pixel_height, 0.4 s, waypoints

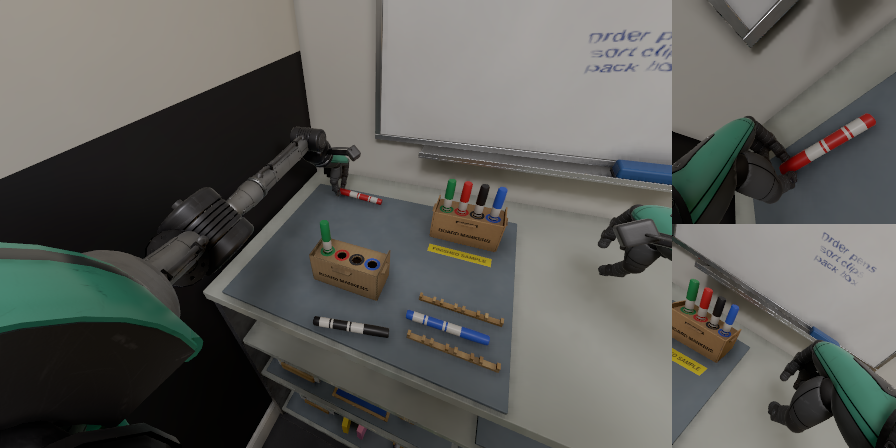R 382 354 306, 0 94 33, 39 -31 87, 18, tips 15 24 124, 15 70 125, 6 44 74, -10 41 66, -21 39 59. L -25 465 700, -1 100 1, -44 0 -90, 4, tips 15 -33 124, 16 -59 125, 6 -45 64, -10 -41 56, -22 -42 51. Base. Head 36 34. Camera 495, -5 65 76, 100 8 0

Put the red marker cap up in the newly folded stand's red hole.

R606254141500500500499t500499500i499500500m500500500r500500499l500500500 L338178088520505531496t501487496i502514495m500500500r500499499l501501500 B500500500
